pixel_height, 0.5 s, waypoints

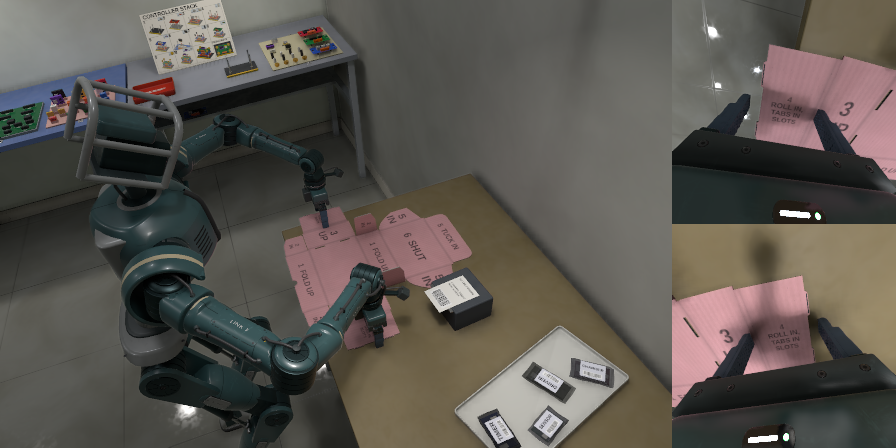R -41 1098 798, -1 100 6, 29 6 -96, 90. L -185 1102 1260, 1 100 -7, 28 -7 -96, 90. Base. Camera 1113, -8 67 74, 99 12 0

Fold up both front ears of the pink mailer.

R367321019487501497501 L321218016514501505500 B500500500
